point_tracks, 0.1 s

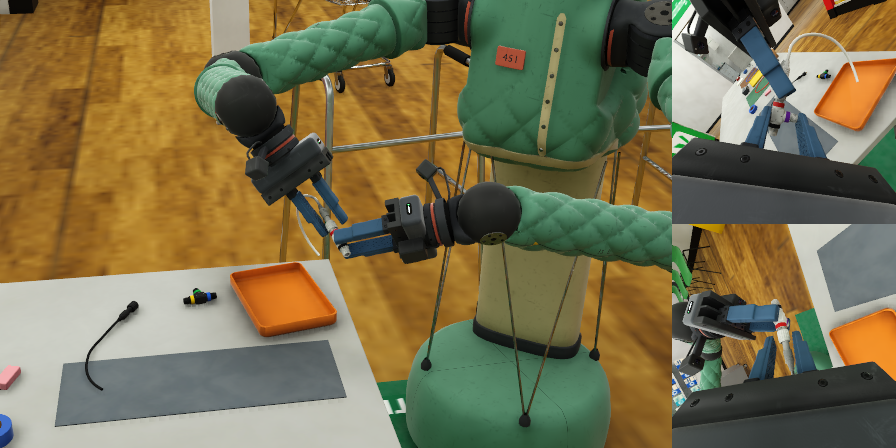R -7 -4 1351, 58 79 17, -80 54 25, 24. L 16 28 1335, -95 21 23, 30 48 82, 35. Camera 785, 1 -90 -43
0: (281.4, 154.6, 1.331)
1: (342.1, 212.4, 1.346)
2: (318.0, 228.7, 1.357)
10: (426.7, 225.4, 1.307)
11: (351.5, 251.0, 1.357)
12: (340.4, 233.5, 1.312)

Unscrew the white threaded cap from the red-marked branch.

0: (264.1, 173.2, 1.349)
1: (337.7, 211.3, 1.339)
2: (323.3, 230.9, 1.365)
10: (426.5, 225.7, 1.307)
11: (347.9, 245.8, 1.343)
12: (343.8, 239.4, 1.326)
